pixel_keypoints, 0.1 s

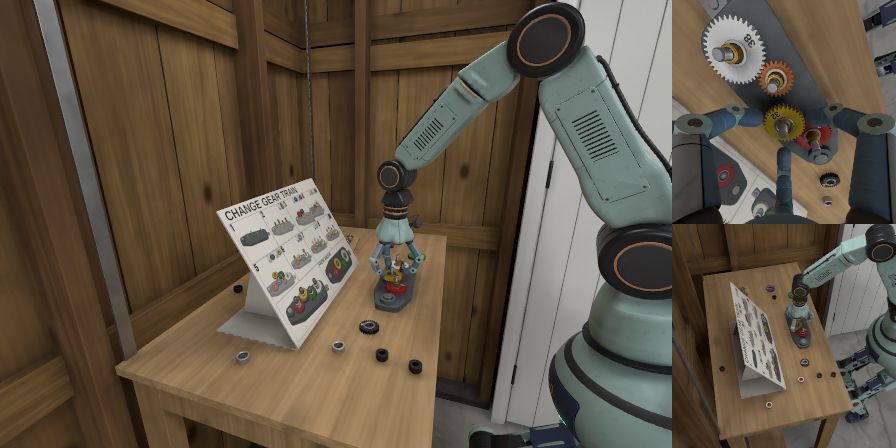R 146 123 815, 1 95 31, 11 31 -94, 53, tips 0 -34 136, 30 17 135, -30 17 135. Base. Camera 404, -2 -96 -29

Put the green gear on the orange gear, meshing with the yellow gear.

R561483522557541515561556525t500500500i500500500m500500500 B500500500
